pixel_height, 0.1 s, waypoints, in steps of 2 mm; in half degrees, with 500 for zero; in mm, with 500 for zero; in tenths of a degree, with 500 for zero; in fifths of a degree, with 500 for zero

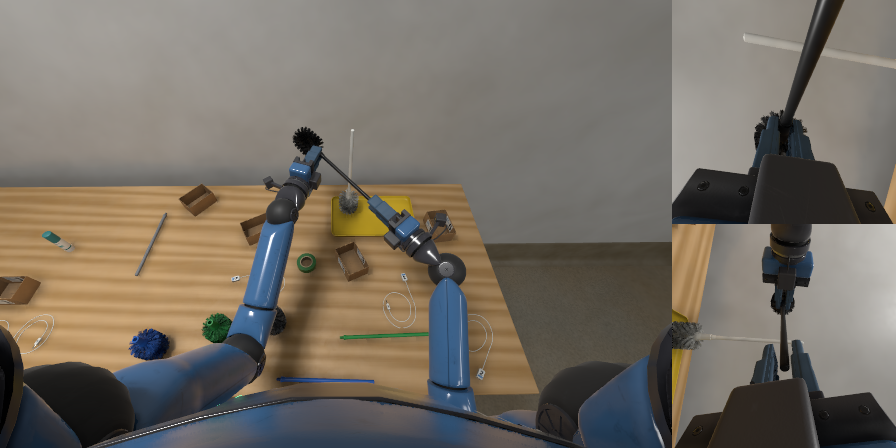R 97 519 422, -62 -3 79, -20 -96 -20, 20. L -56 512 600, 33 -1 95, -2 100 2, 15. Base. Head 0 55. Camera 1641, 0 82 57, 100 0 0

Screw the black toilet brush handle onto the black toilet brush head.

R374203561499500501480 L316153565500500500486 B500500499 E499500
